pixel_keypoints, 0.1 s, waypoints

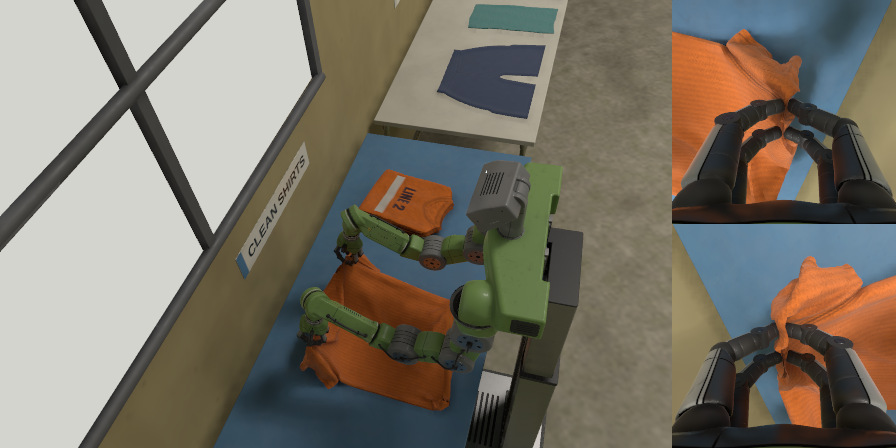R 45 129 2144, -6 59 80, 84 46 -28, 0, tips 18 -10 144, 18 5 142, -18 8 143, -18 -8 143. L -79 391 1943, -6 59 80, -98 -17 5, 0, tips 18 9 143, 18 -6 142, -18 -9 143, -18 7 143. Base. Camera 2710, -13 -64 -76

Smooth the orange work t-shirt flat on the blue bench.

R512520499508545499512549499t500527484i500465474m500463474r500537474 L477643499473666499479667499t500476485i500535475m500538473r500463473 B500500500
